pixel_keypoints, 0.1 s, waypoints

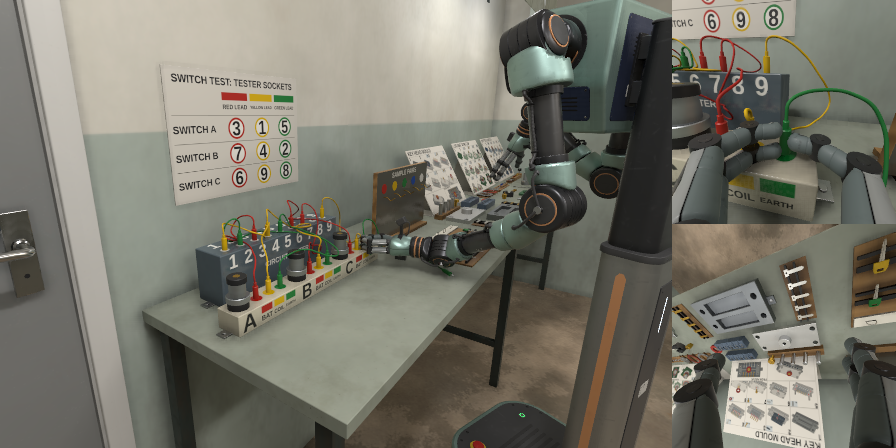R 628 -199 1422, -11 74 66, -78 34 -52, 126, tips 0 -75 146, 12 74 147, -12 74 147. L 78 47 1137, -91 -11 41, 42 -22 88, 5, tips 0 12 131, 12 -10 131, -12 -9 131. Base. Camera 420, 1 -96 -28

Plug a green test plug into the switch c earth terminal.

R683375499679410499657426500i500500500m500500500 L565531499526523496525524503t500501498i500498499m500497499 B500500500
